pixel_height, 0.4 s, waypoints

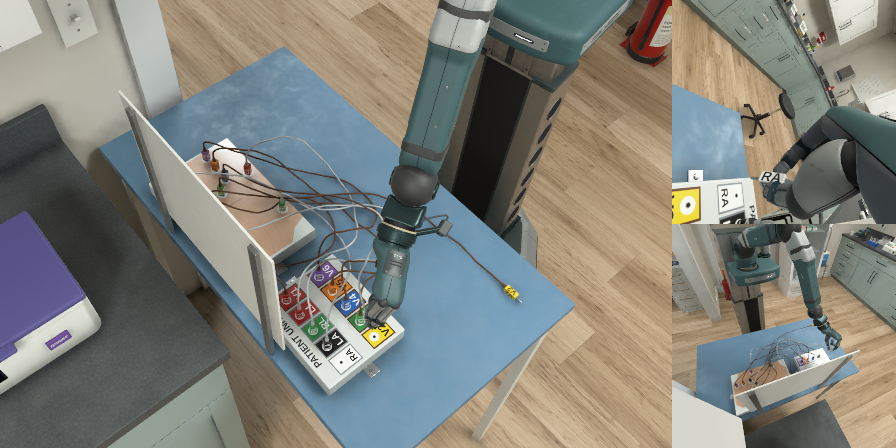R 67 1055 517, -35 92 -18, -7 -22 -97, 1, tips 15 36 123, 16 59 124, 7 45 63. Base. Camera 1199, 1 83 55, 100 -1 0

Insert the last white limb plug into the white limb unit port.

R343347091516476530499t501514495i502486495m500500500 B500500500
